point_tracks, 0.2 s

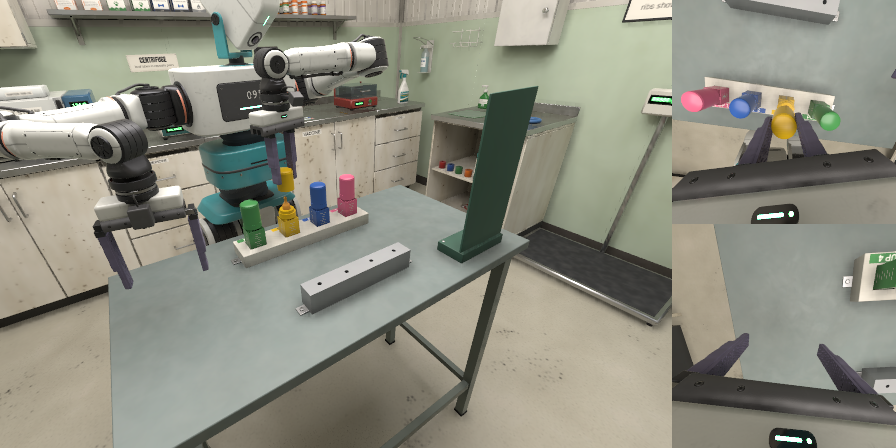R -336 95 623, 3 87 49, 93 -21 31, 128. L -132 -123 808, 4 87 49, -64 40 -66, 41. Base. Camera 485, -3 -87 -49
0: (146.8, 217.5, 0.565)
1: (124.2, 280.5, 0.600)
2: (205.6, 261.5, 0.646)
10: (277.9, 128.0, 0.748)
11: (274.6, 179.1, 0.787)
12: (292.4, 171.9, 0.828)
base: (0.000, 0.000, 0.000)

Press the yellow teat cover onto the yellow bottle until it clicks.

0: (146.9, 217.5, 0.565)
1: (124.4, 280.4, 0.600)
2: (205.8, 261.4, 0.646)
10: (278.6, 144.1, 0.768)
11: (276.5, 192.6, 0.809)
12: (291.1, 186.3, 0.843)
